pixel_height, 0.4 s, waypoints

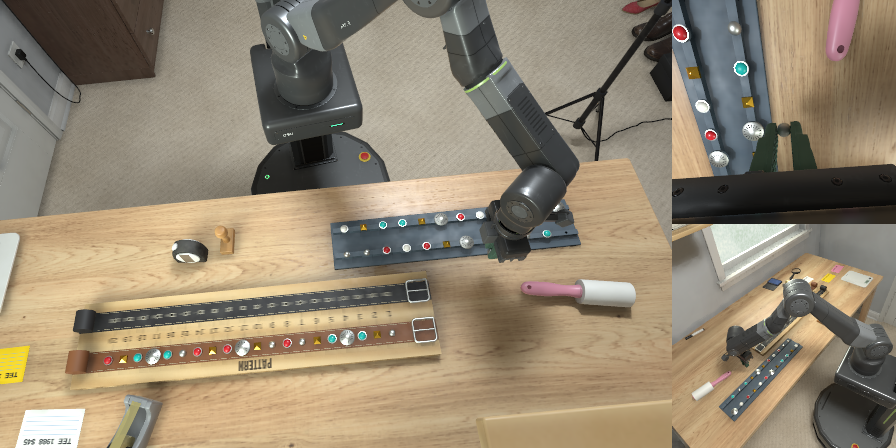R 287 836 334, 0 100 0, 9 0 -100, 13. Base. Camera 928, -5 90 43, 100 5 0

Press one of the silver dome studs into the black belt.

R444265092500501500487 B500500500
